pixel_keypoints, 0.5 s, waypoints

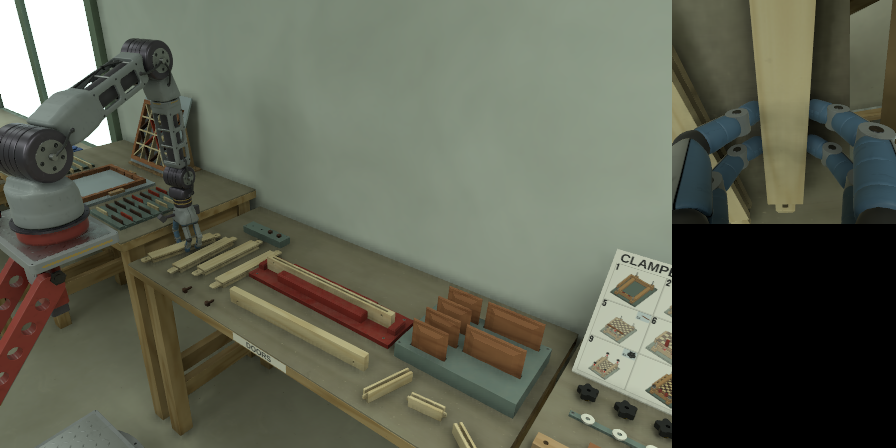R -511 69 1738, -1 89 45, -66 -35 66, 35, tips 18 -25 147, 18 27 147, -18 26 147, -18 -25 147. Base. Camera 872, 1 -89 -45

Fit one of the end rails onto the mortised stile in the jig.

R350467476358517483353510478t500529488i500460481m500461480r500538481
